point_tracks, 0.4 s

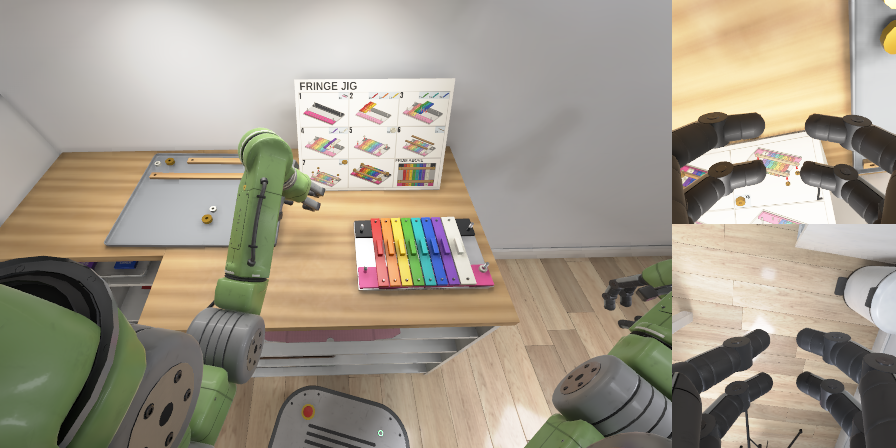R 563 171 553, 0 60 80, -20 -79 58, 18, tips 18 -17 147, 18 17 146, -18 17 146, -18 -17 146. L -89 -65 734, 13 21 97, -95 -26 18, 24, tips 19 20 131, 18 -20 130, -18 -20 130, -18 20 130. Base. Camera 641, 0 -59 -81
0: (687.3, 284.9, 0.457)
1: (634.0, 320.9, 0.542)
2: (618.4, 301.9, 0.565)
3: (0.018, -0.017, 0.147)
4: (0.018, 0.017, 0.146)
5: (-0.018, 0.017, 0.146)
6: (-0.018, -0.017, 0.146)
10: (286.6, 181.4, 0.617)
11: (292.2, 195.7, 0.738)
12: (308.3, 200.0, 0.730)
13: (0.019, 0.020, 0.131)
14: (0.018, -0.020, 0.130)
15: (-0.018, -0.020, 0.130)
16: (-0.018, 0.020, 0.130)
base: (0.000, 0.000, 0.000)

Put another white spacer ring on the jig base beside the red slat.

0: (687.3, 284.9, 0.457)
1: (634.0, 320.9, 0.542)
2: (618.3, 301.9, 0.564)
10: (247.3, 177.8, 0.656)
11: (253.8, 192.6, 0.775)
12: (270.2, 193.7, 0.773)
16: (-0.018, 0.019, 0.130)
